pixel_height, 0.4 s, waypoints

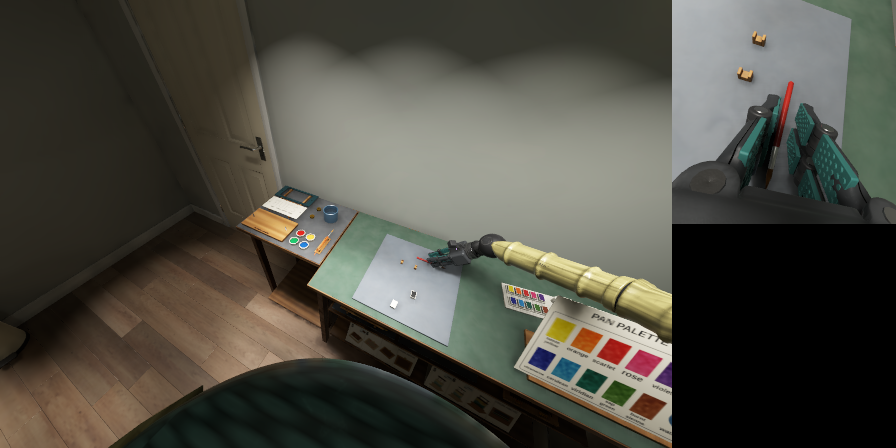R 426 784 596, -57 76 31, 49 0 87, 20. Camera 825, 0 69 72, 100 0 0

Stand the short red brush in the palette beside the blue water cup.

R433259038
